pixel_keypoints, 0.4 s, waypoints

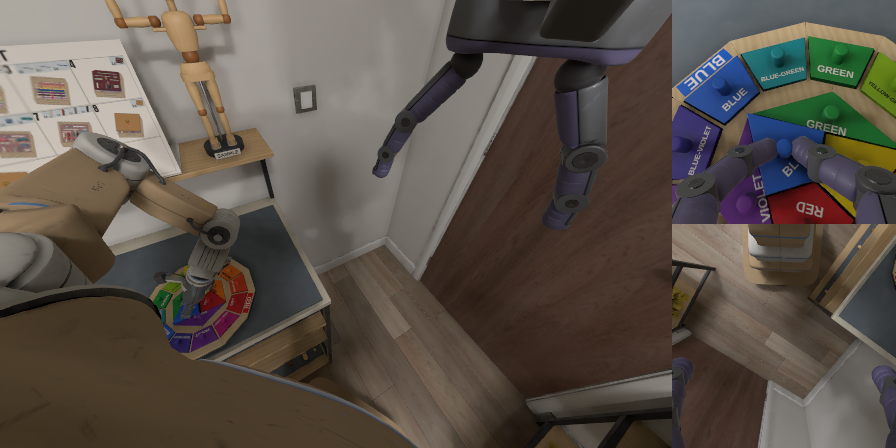R 111 -34 200, 0 70 72, -88 -35 33, 126, tips 0 -74 146, 0 74 147. L -412 228 615, -55 68 49, -25 -69 67, 8, tips 0 13 146, 0 -12 146. Base. Camera 651, 0 -69 -72

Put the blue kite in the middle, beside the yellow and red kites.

R716155501720482502546410501 L362588509352618504351628514t500495498i500507497 B500500500
